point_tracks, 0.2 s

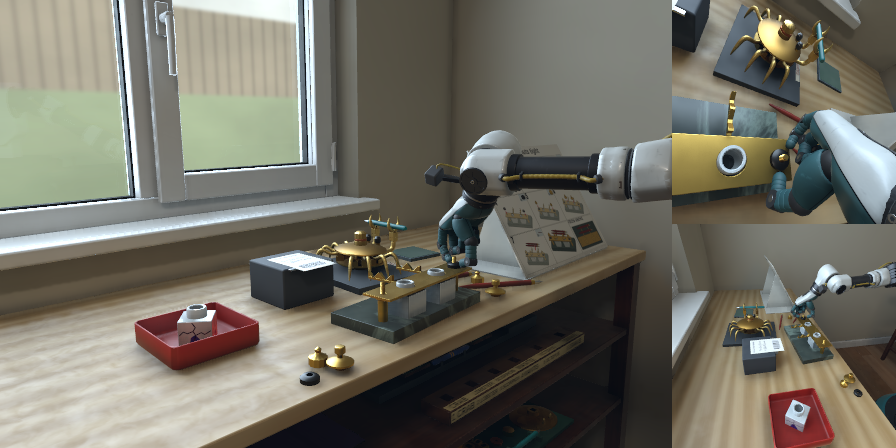R 223 80 974, 4 100 7, -29 -5 96, 20, tips 17 22 107, 17 70 107, 6 43 69, -10 42 61, -22 40 55. Base. Camera 317, -2 -98 -18
0: (454.6, 201.4, 0.966)
1: (462.1, 268.2, 0.955)
2: (451.0, 265.4, 0.993)
3: (0.017, 0.022, 0.107)
4: (0.017, 0.070, 0.107)
5: (0.006, 0.043, 0.069)
6: (-0.010, 0.042, 0.061)
7: (-0.022, 0.040, 0.055)
base: (0.000, 0.000, 0.000)

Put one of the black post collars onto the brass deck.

0: (454.5, 201.8, 0.967)
1: (462.4, 268.6, 0.954)
2: (450.6, 265.6, 0.995)
3: (0.017, 0.021, 0.107)
4: (0.016, 0.075, 0.108)
5: (0.006, 0.044, 0.073)
6: (-0.010, 0.040, 0.063)
7: (-0.022, 0.040, 0.057)
